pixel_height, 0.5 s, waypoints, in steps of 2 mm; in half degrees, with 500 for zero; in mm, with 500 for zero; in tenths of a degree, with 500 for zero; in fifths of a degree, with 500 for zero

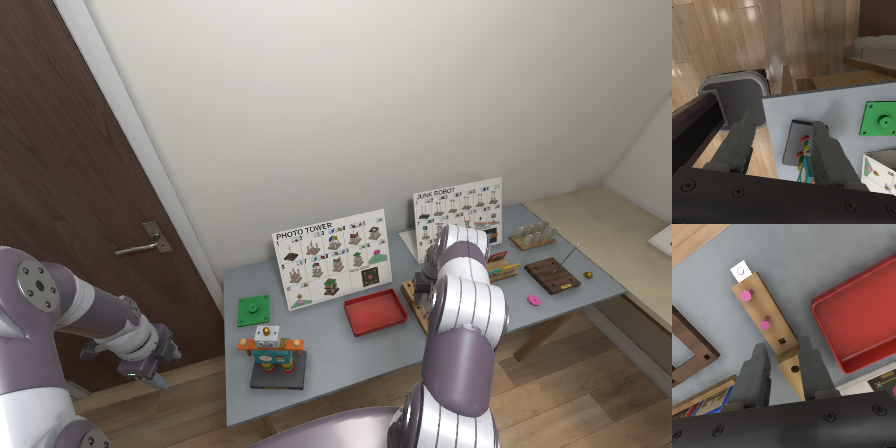R 294 852 528, -1 100 -2, -100 -1 4, 31. L -381 680 245, 1 100 0, 2 0 100, 55. Base. Head -17 43. Camera 1739, 0 69 73, 100 0 0

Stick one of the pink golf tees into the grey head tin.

R427299438501500499500 L166368529500499501500 B500500500 E500500
